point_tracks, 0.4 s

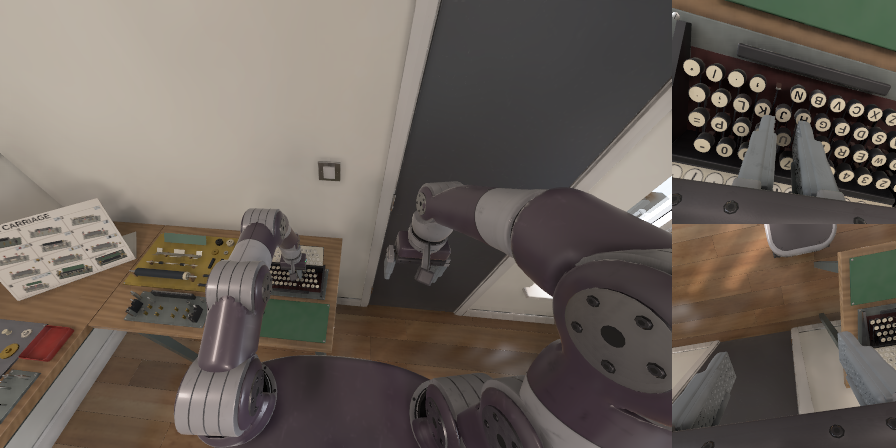R 172 115 553, 0 67 74, -100 -7 6, 94. L -163 210 988, 0 67 74, -100 -2 1, 19. Base. Camera 929, 0 -67 -74
0: (423.1, 240.3, 0.465)
1: (434.0, 274.1, 0.550)
2: (384.3, 270.3, 0.557)
10: (291.9, 257.1, 0.899)
11: (291.0, 273.3, 0.988)
12: (300.4, 273.5, 0.988)
base: (0.000, 0.000, 0.000)

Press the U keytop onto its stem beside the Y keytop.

0: (423.0, 240.2, 0.465)
1: (433.9, 274.0, 0.550)
2: (384.2, 270.2, 0.557)
10: (291.6, 256.3, 0.895)
11: (293.1, 272.8, 0.984)
12: (297.9, 272.8, 0.984)
